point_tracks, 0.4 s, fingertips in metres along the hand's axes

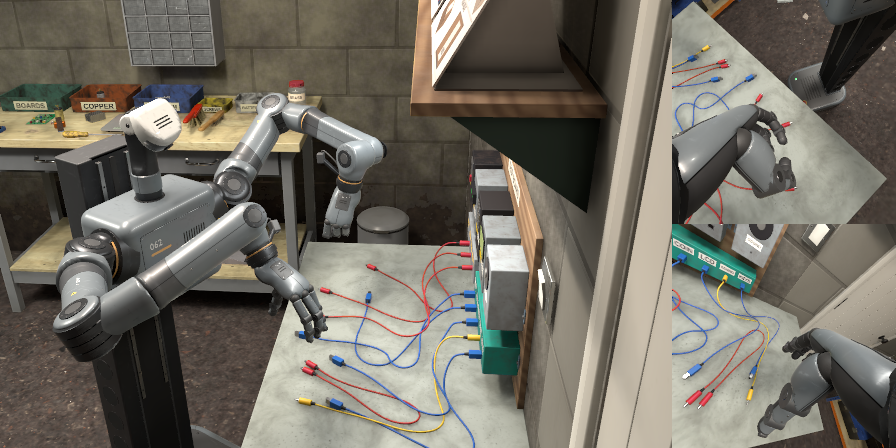R -81 192 1411, 3 89 45, 82 23 -52, 96, tips 17 -13 122, 29 106 123, 6 107 125, -18 107 121. L 3 5 1838, 4 43 90, 31 -86 40, 9, tips 17 -28 108, 26 -64 109, 6 -44 75, -13 -40 66. Base. Camera 1002, -3 -89 -45
0: (291.7, 266.6, 1.358)
1: (272.5, 309.7, 1.442)
2: (318.3, 327.3, 1.381)
3 thumb: (0.017, -0.013, 0.122)
4 index: (0.029, 0.106, 0.123)
5 middle: (0.006, 0.107, 0.125)
6 ring: (-0.018, 0.107, 0.121)
10: (334.6, 204.1, 1.730)
11: (338.0, 220.2, 1.844)
12: (334.5, 229.8, 1.832)
13 thumb: (0.017, -0.028, 0.108)
14 index: (0.026, -0.064, 0.109)
15 middle: (0.006, -0.044, 0.075)
16 ring: (-0.013, -0.040, 0.066)
base: (0.000, 0.000, 0.000)

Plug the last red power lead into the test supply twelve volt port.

0: (292.0, 266.6, 1.358)
1: (272.9, 309.8, 1.442)
2: (318.6, 327.3, 1.382)
10: (333.6, 204.4, 1.729)
11: (335.8, 220.5, 1.843)
12: (332.5, 230.3, 1.831)
13 thumb: (0.018, -0.028, 0.108)
14 index: (0.025, -0.064, 0.109)
